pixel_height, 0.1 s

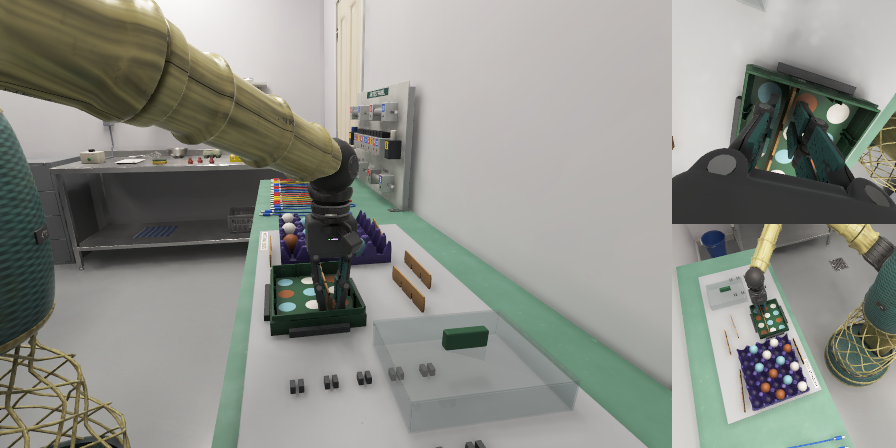R -10 306 553, -1 100 0, -98 -1 -17, 20. Base. Camera 355, 0 30 95, 100 0 0

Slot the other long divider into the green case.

R329291058 B500500500
